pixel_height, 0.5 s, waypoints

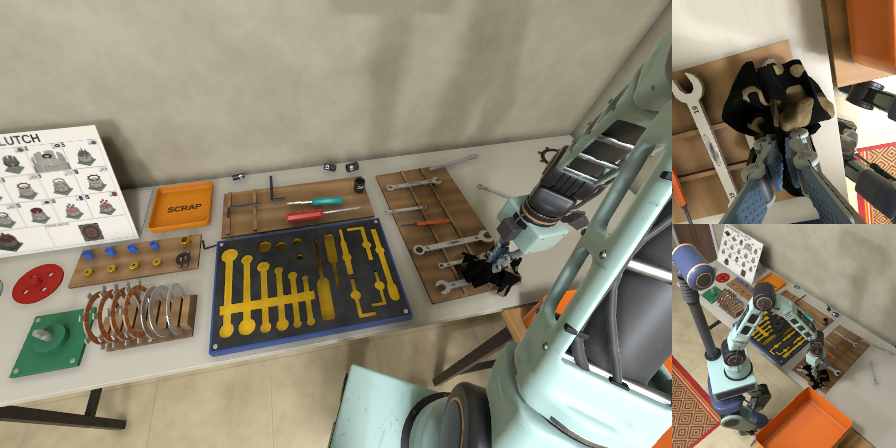R 364 591 336, 0 100 0, 23 0 -97, 4. Base. Camera 680, 0 80 61, 100 0 0

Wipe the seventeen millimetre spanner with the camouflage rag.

R487271049500500500496 B500500500
